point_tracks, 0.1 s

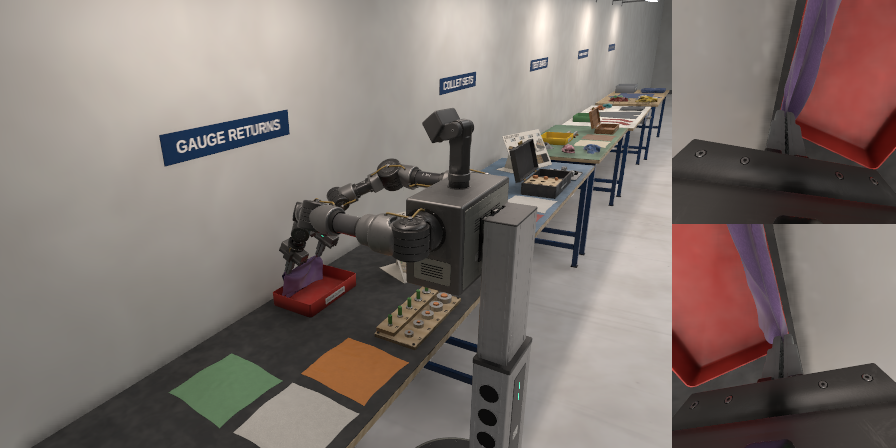R -74 125 2126, -29 78 55, -76 -54 37, 2. L -192 186 1978, -29 78 55, 75 54 -37, 2. Base. Camera 985, -5 -94 -34
0: (325.6, 230.4, 2.059)
1: (319.9, 253.3, 2.122)
2: (316.1, 250.5, 2.130)
10: (294.5, 246.6, 1.912)
11: (289.2, 270.7, 1.974)
12: (285.3, 267.6, 1.982)
base: (0.000, 0.000, 0.000)

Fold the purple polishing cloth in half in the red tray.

0: (327.0, 234.3, 2.062)
1: (321.3, 257.1, 2.124)
2: (317.3, 254.1, 2.132)
10: (296.1, 250.7, 1.914)
11: (290.8, 274.7, 1.976)
12: (286.7, 271.4, 1.985)
